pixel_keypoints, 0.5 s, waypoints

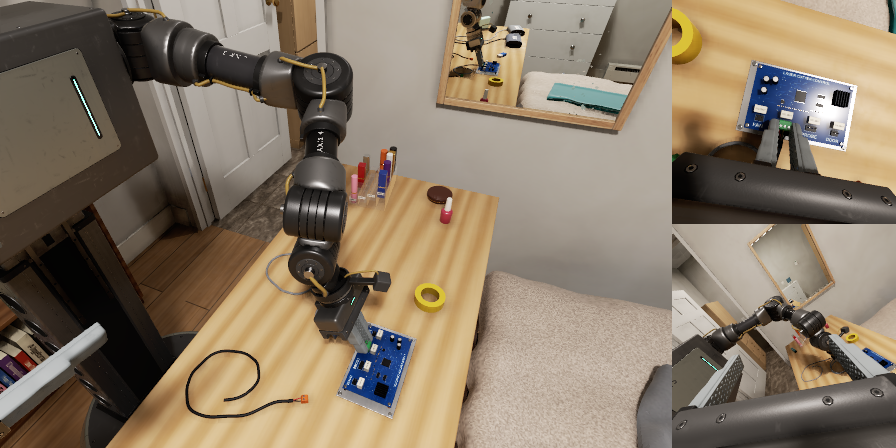R -231 52 290, 50 -52 69, 80 59 -13, 110. L 49 213 692, 39 79 47, -40 61 -69, 15. Camera 646, -2 -76 -65

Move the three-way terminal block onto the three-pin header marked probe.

R076812499 L497600467523679477526665463
